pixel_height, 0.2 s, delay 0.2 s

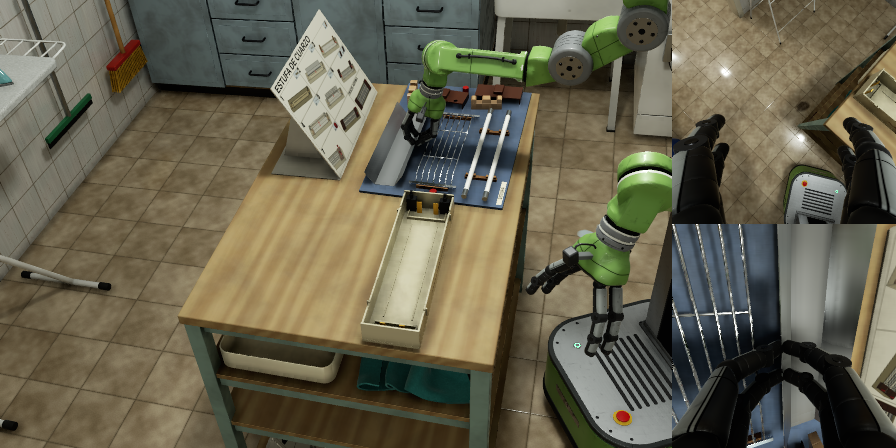R 94 1201 1709, -25 96 9, -92 -26 29, 0, tips 18 -6 145, 18 6 145, -18 6 145, -18 -6 146. L 278 972 856, -40 90 -18, -43 -1 90, 126, tips 18 74 147, 18 -74 147, -18 -74 147, -18 74 147. Base. Camera 1246, -7 65 75, 99 10 0

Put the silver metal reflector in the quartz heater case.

R416119103500500499500t500529480i500460469m500460468r500541466 L568315274 B500500500
